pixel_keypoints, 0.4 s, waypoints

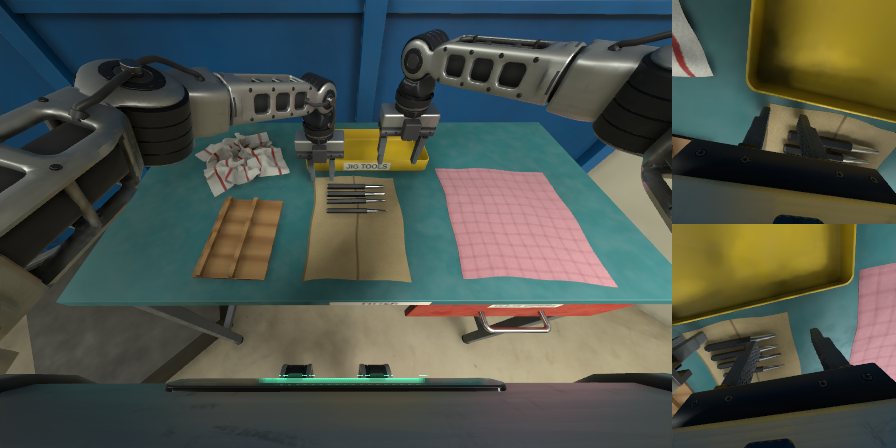R 149 -160 544, 0 58 82, 100 -1 1, 71. L -37 -131 604, 0 58 82, 100 0 0, 38. Base. Head 0 55. Camera 1300, 0 -57 -82

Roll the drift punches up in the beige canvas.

R558365615538425596559425596 L484368502 B500500500
